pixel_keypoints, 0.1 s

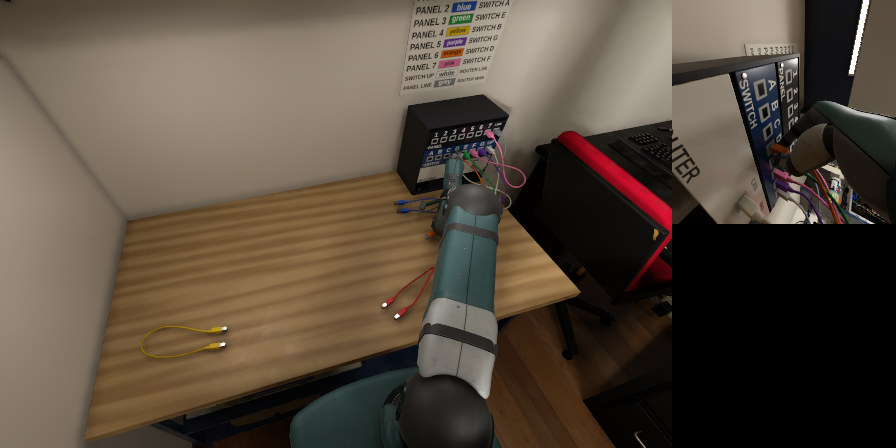R 387 -212 998, 46 -60 65, -14 -77 -62, 0, tips 13 36 124, 16 57 127, 7 45 63. Base. Head -15 49. Camera 1562, 0 -66 -75

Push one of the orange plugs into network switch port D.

R611427504619403504620394503t506533484i508462478m500500500 B500500501
